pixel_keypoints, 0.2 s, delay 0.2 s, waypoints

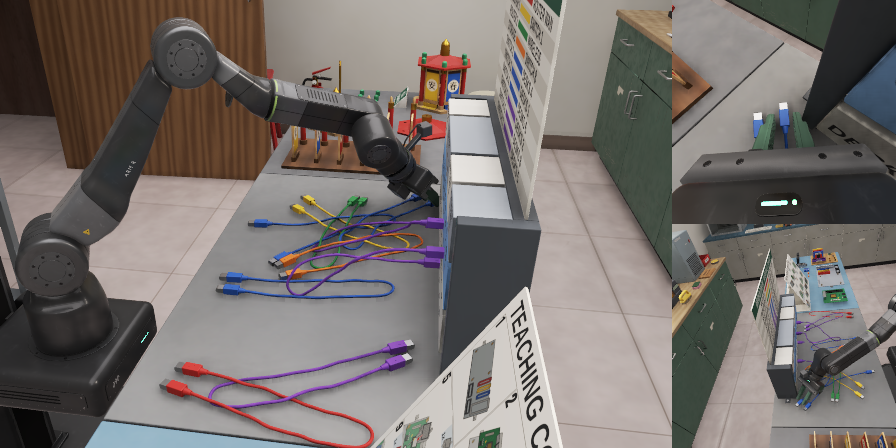R 200 -56 1289, 57 43 70, 58 39 -72, 25. Base. Camera 591, 0 -88 -48

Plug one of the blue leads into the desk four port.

R565420502590459495596465509 B500500500
